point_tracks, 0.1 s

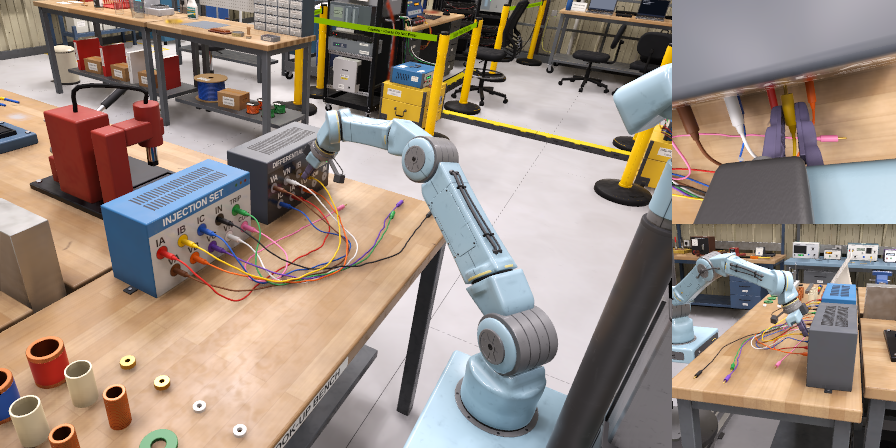R -85 -142 1449, -48 60 64, 51 -39 76, 11. Camera 1596, 6 -87 -50
0: (325.2, 144.4, 1.373)
1: (302.5, 175.3, 1.437)
2: (308.6, 171.9, 1.461)

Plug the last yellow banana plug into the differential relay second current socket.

0: (323.4, 144.0, 1.376)
1: (301.9, 174.3, 1.444)
2: (305.8, 172.0, 1.460)
